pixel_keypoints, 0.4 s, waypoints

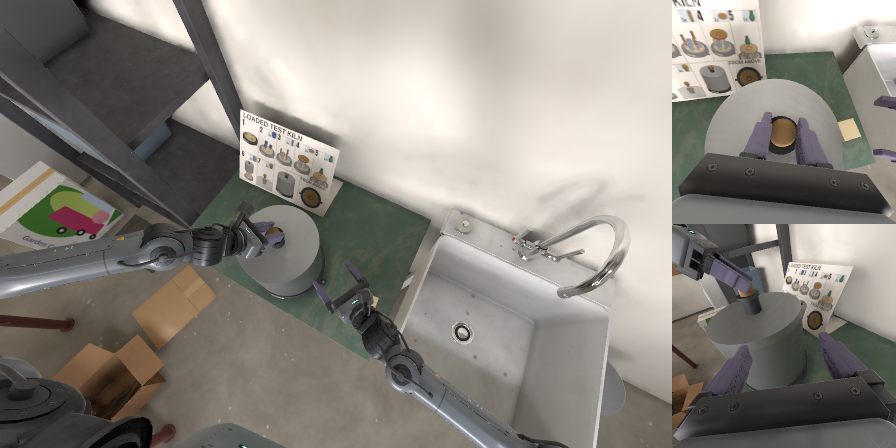R -8 143 750, -54 -60 59, 82 -52 23, 94. L -173 22 754, 50 -12 86, 68 67 -30, 34. Base. Head 20 66. Camera 1021, 0 -41 -91

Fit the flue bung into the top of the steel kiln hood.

R522626500 L403521499445524495430496503 B500500500 E499500
